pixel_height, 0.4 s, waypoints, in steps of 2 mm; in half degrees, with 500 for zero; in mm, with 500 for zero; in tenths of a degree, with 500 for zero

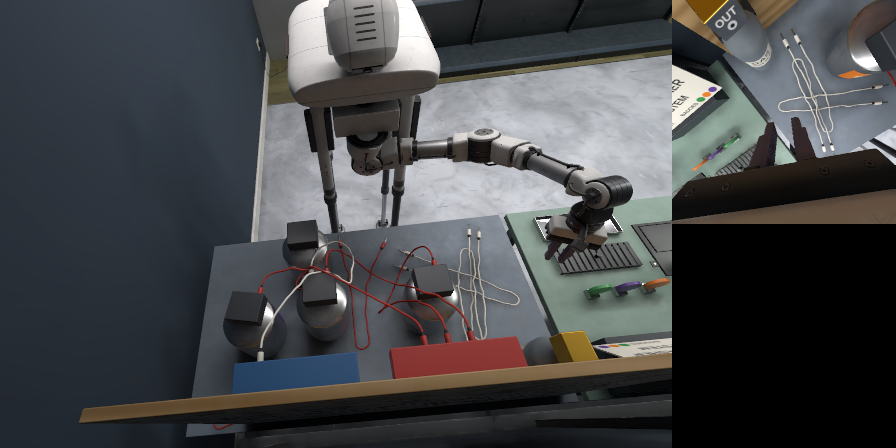R 513 799 375, -6 98 -18, -94 0 33, 22. Base. Camera 1910, -8 84 54, 100 9 0

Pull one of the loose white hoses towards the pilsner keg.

R553262507502506499500 B500500500
